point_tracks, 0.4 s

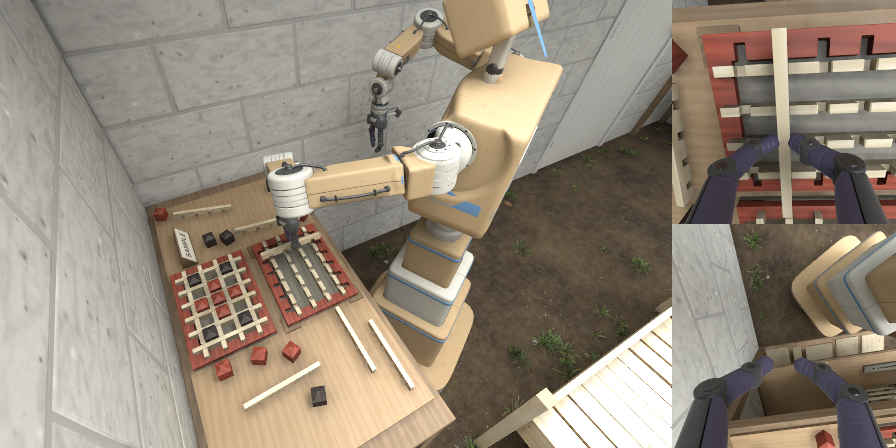R 148 -294 1292, -1 68 73, 28 70 -65, 20, tips 0 -19 146, 0 18 147. L -143 60 1096, -2 67 74, 47 67 -58, 6, tips 0 12 145, 0 -11 146. Base. Camera 1718, 1 -69 -73
0: (377.4, 116.3, 1.205)
1: (372.3, 142.3, 1.305)
2: (376.1, 148.2, 1.279)
3: (0.000, -0.019, 0.146)
4: (0.000, 0.018, 0.147)
10: (287.6, 216.0, 1.007)
11: (292.1, 244.4, 1.089)
12: (288.9, 238.8, 1.104)
13: (0.000, 0.012, 0.145)
14: (0.000, -0.011, 0.146)
base: (0.000, 0.000, 0.000)

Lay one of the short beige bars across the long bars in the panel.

0: (377.4, 116.3, 1.205)
1: (372.2, 142.3, 1.306)
2: (376.1, 148.3, 1.279)
4: (0.000, 0.019, 0.146)
10: (287.4, 217.1, 1.012)
11: (292.0, 244.8, 1.095)
12: (289.5, 240.6, 1.107)
13: (0.000, -0.007, 0.137)
14: (0.000, 0.015, 0.132)
